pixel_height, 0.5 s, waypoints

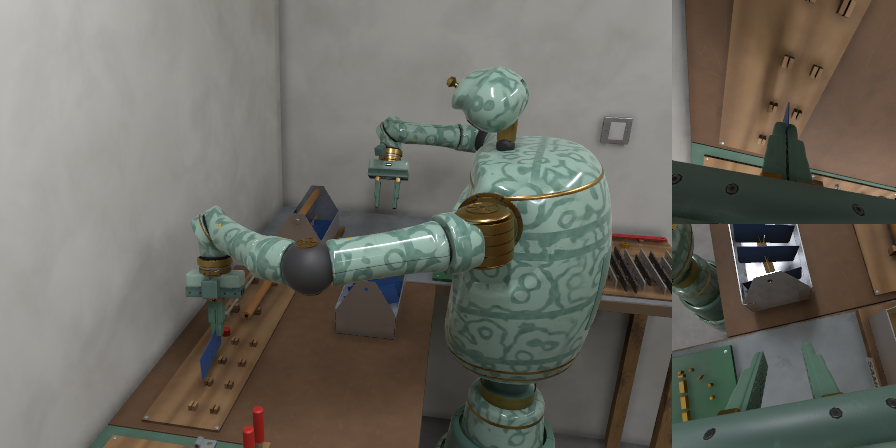R 146 595 1668, -9 88 -47, -98 1 20, 38. L -235 676 1122, 1 98 -21, 99 -3 -10, 0. Base. Camera 786, 0 37 93, 100 -1 0

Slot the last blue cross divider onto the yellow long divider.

R385203191 L270274170498431501500 B500500500
